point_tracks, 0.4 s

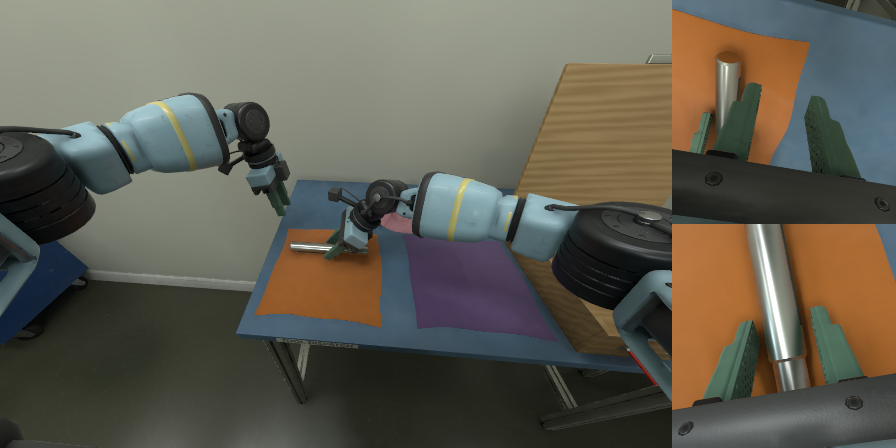R -14 62 578, -58 56 59, 10 -67 73, 40. L -135 -46 574, 21 75 63, 10 -66 75, 35. Base. Head 5 42. Camera 450, 0 -74 -67
0: (359.3, 220.4, 0.507)
1: (328.2, 256.0, 0.556)
2: (330.9, 238.5, 0.600)
10: (263.0, 162.0, 0.498)
11: (285.0, 198.8, 0.594)
12: (279.2, 211.6, 0.554)
base: (0.000, 0.000, 0.000)
head: (0.088, 0.732)

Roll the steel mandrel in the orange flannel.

0: (362.5, 214.4, 0.494)
1: (330.3, 251.4, 0.543)
2: (332.8, 233.8, 0.587)
head: (0.086, 0.731)
